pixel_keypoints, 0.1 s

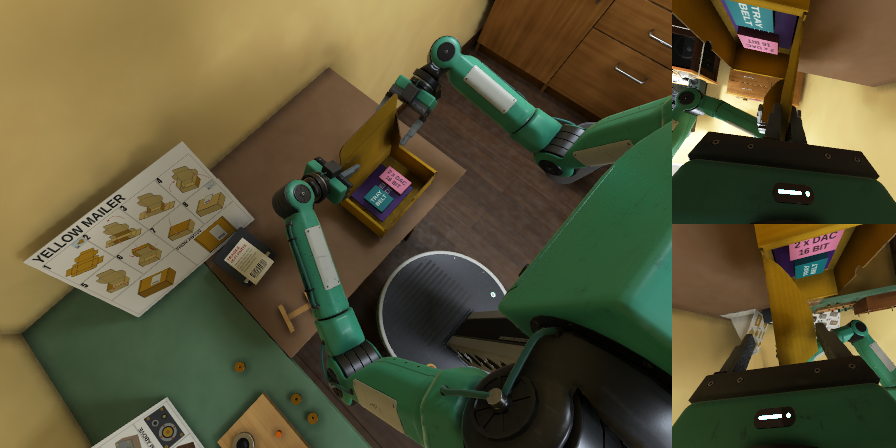R 140 -247 823, -56 76 33, 71 65 -27, 90. L 41 -145 797, 63 -45 63, -72 -65 26, 9. Base. Camera 1694, -6 -30 -95

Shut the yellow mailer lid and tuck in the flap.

R588300493543345493573378495 L484440500512410498518416501 B500500500
